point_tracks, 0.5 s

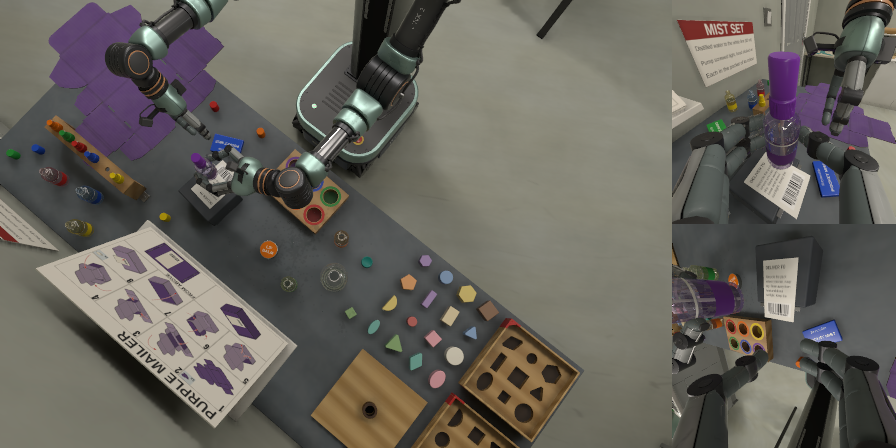R -332 -228 1159, 39 45 81, -67 -46 58, 34, tips 0 -26 145, 12 25 146, -12 25 146. L -299 -132 1106, -89 -24 38, 32 -93 17, 31, tips 0 22 144, 12 -26 147, -12 -26 147. Base. Camera 1303, 0 -17 -99
0: (165.6, 97.0, 1.063)
1: (204.5, 133.5, 1.144)
2: (193.2, 125.8, 1.175)
3: (0.000, -0.026, 0.145)
4: (0.012, 0.025, 0.146)
5: (-0.012, 0.025, 0.146)
10: (249.2, 176.5, 1.061)
11: (210.6, 156.2, 1.110)
12: (202.6, 176.0, 1.102)
13: (0.000, 0.022, 0.144)
14: (0.012, -0.026, 0.147)
15: (-0.012, -0.026, 0.147)
base: (0.000, 0.000, 0.000)

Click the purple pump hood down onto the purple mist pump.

0: (164.6, 97.3, 1.064)
1: (203.6, 133.7, 1.145)
2: (192.3, 126.0, 1.176)
3: (0.000, -0.027, 0.145)
4: (0.012, 0.026, 0.146)
5: (-0.012, 0.026, 0.146)
10: (248.0, 176.7, 1.061)
11: (208.4, 159.3, 1.110)
12: (202.8, 173.3, 1.104)
13: (0.000, -0.006, 0.130)
14: (0.012, 0.000, 0.137)
15: (-0.012, -0.001, 0.138)
base: (-0.058, 0.074, -0.001)
